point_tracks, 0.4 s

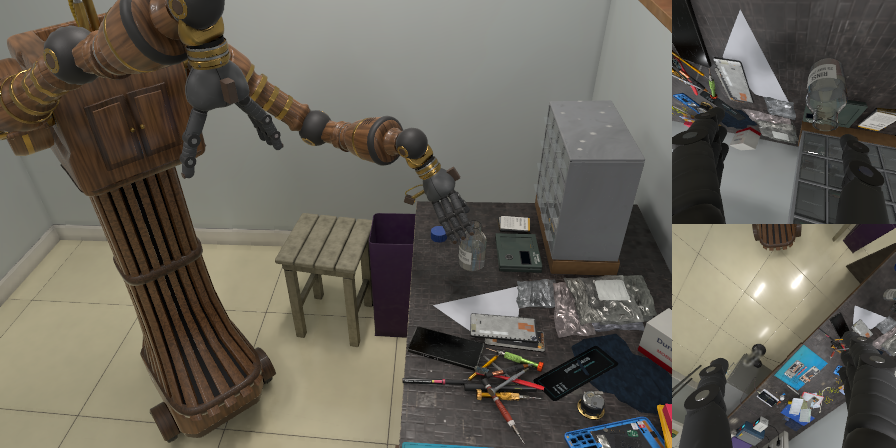R -169 -116 887, 9 81 59, 81 -40 43, 126, tips 0 -75 145, 23 74 147, 0 74 147, -23 74 147. L 317 -10 1381, 58 78 22, 26 -44 86, 126, tips 0 76 145, 23 -74 147, 0 -74 147, -23 -74 147. Camera 1014, -9 -81 -59
0: (213.2, 78.7, 0.817)
1: (187.5, 166.8, 0.855)
2: (268.6, 135.2, 0.919)
3: (0.000, -0.075, 0.145)
4: (0.023, 0.074, 0.147)
5: (0.000, 0.074, 0.147)
6: (-0.023, 0.074, 0.147)
10: (436.1, 180.6, 1.354)
11: (463.7, 207.1, 1.444)
12: (460.1, 232.3, 1.318)
13: (0.000, 0.076, 0.145)
14: (0.023, -0.074, 0.147)
15: (0.000, -0.074, 0.147)
16: (-0.023, -0.074, 0.147)

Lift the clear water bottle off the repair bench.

0: (213.5, 78.8, 0.817)
1: (187.6, 166.8, 0.856)
2: (268.7, 135.3, 0.919)
10: (449.0, 172.8, 1.355)
11: (470.6, 197.6, 1.458)
12: (466.6, 227.6, 1.340)
